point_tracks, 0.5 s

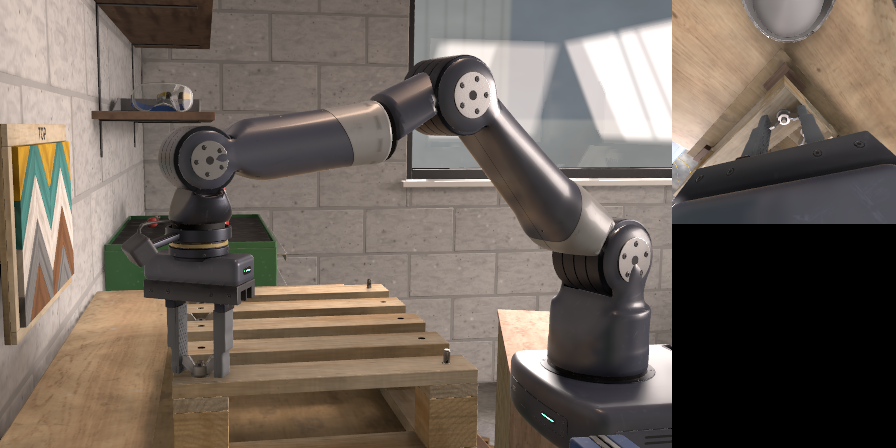R -149 152 839, -1 99 12, -95 -5 30, 40. Base. Camera 403, 1 -99 -13
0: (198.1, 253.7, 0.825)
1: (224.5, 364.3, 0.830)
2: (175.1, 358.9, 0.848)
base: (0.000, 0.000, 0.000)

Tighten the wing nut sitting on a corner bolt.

0: (196.9, 252.9, 0.824)
1: (216.6, 364.1, 0.828)
2: (181.0, 357.7, 0.850)
